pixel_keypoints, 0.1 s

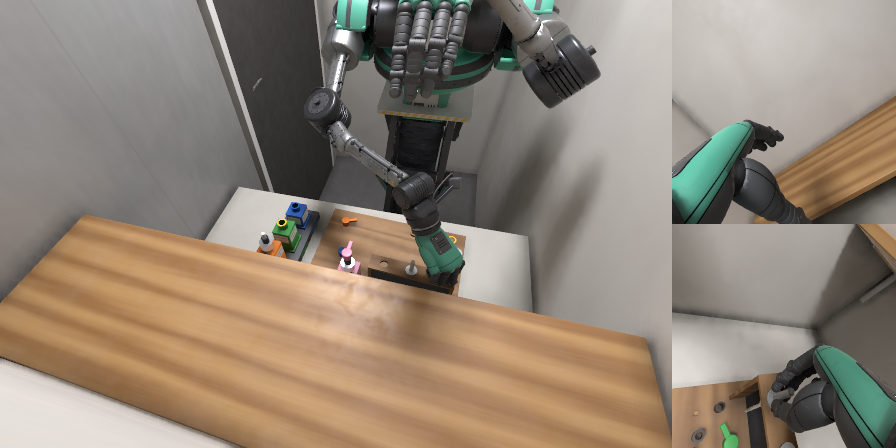R 235 113 754, 8 61 79, 54 64 -55, 5, tips 15 36 124, 24 57 126, 6 53 124, -10 40 65, -21 39 59. L 88 -171 420, -7 91 40, 28 -36 89, 96, tips 15 12 123, 21 -106 124, 4 -106 125, -13 -107 122, -28 -104 102. Base. Camera 855, -8 -62 -78

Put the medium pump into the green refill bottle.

R613525495600566493606575498t501505499i499495499m500500500r500500497l501500498
